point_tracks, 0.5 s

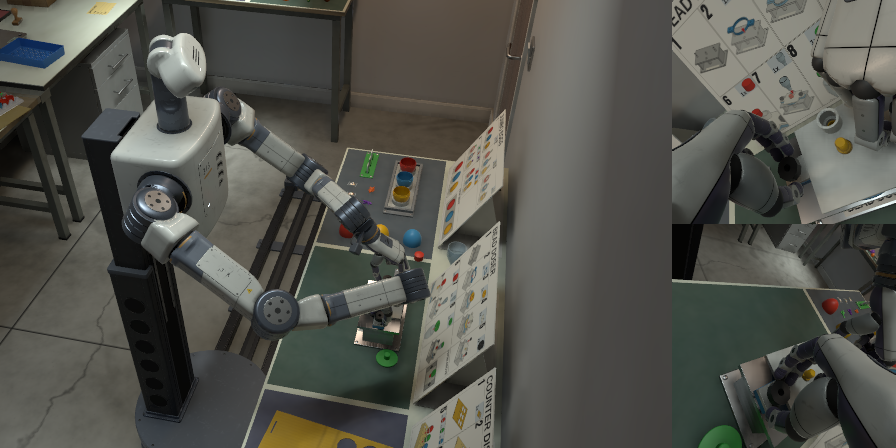R 112 232 1752, -1 76 65, -43 -59 69, 32, tips 14 23 124, 24 70 126, 6 70 125, -10 39 64, -22 40 58. L 139 145 1856, -2 77 64, -99 -9 7, 32, tips 15 -24 124, 23 -70 125, 6 -70 125, -10 -40 66, -21 -39 59. Base. Camera 1405, 2 -76 -64
0: (381.8, 280.8, 1.675)
1: (384.1, 321.2, 1.735)
2: (374.5, 307.4, 1.770)
3: (0.014, 0.023, 0.124)
4: (0.024, 0.070, 0.126)
5: (0.006, 0.070, 0.125)
6: (-0.010, 0.039, 0.064)
7: (-0.022, 0.040, 0.058)
10: (390.0, 243.3, 1.779)
11: (377.1, 276.0, 1.857)
12: (396.2, 277.9, 1.854)
13: (0.015, -0.024, 0.124)
14: (0.023, -0.070, 0.125)
15: (0.006, -0.070, 0.125)
16: (-0.010, -0.040, 0.066)
17: (-0.021, -0.039, 0.059)
base: (0.000, 0.000, 0.000)

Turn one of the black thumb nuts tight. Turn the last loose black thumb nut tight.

0: (381.9, 280.4, 1.676)
1: (379.0, 318.1, 1.742)
2: (379.2, 310.1, 1.763)
3: (0.016, 0.036, 0.123)
4: (0.023, 0.062, 0.125)
5: (0.006, 0.064, 0.125)
6: (-0.010, 0.040, 0.064)
7: (-0.021, 0.039, 0.057)
10: (389.6, 244.0, 1.778)
11: (382.4, 275.2, 1.861)
12: (390.7, 279.4, 1.849)
13: (0.016, -0.035, 0.123)
14: (0.023, -0.063, 0.125)
15: (0.006, -0.065, 0.125)
16: (-0.010, -0.040, 0.064)
